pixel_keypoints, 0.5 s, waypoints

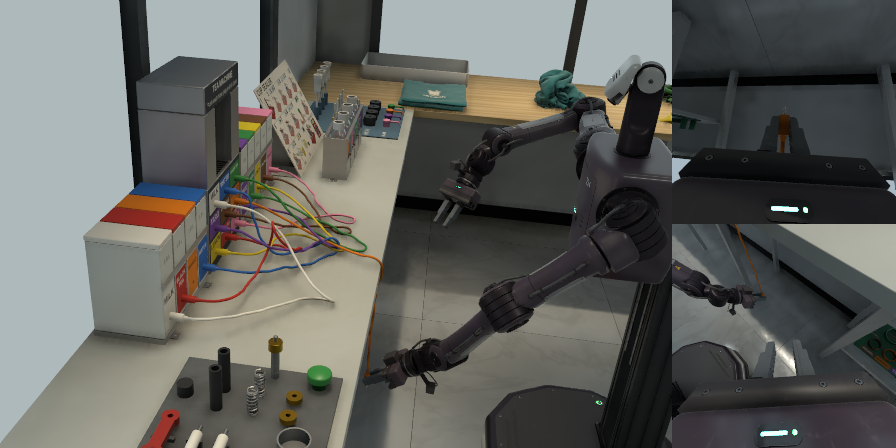R 307 -7 2071, -55 83 -8, -65 -36 66, 24. L 88 414 1923, -78 38 49, -35 38 -86, 14. Base. Camera 1620, 5 -90 -44

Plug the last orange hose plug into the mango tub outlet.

R627444500 L595704460563754452562745447 B500500500
